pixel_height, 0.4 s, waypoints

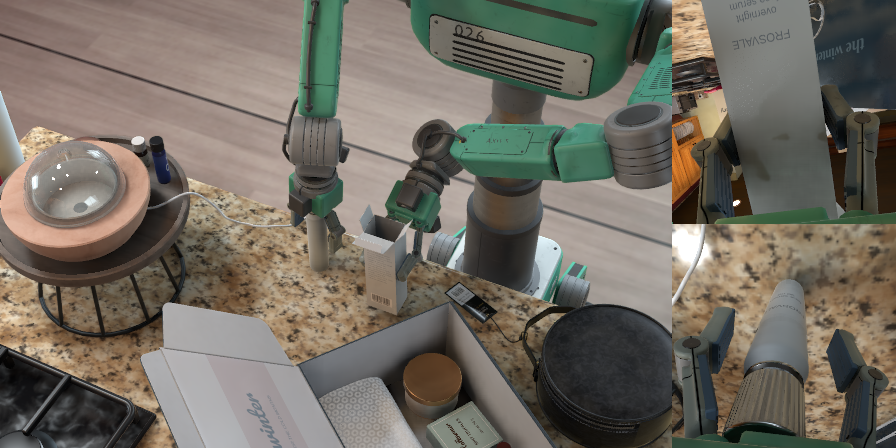R -76 1296 1161, -4 100 5, 75 7 -66, 71. L 33 1264 1058, -45 38 -81, 87 0 -49, 52. Camera 1386, -2 74 67, 100 3 0

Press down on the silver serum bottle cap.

R314217122 L383271106500500500497
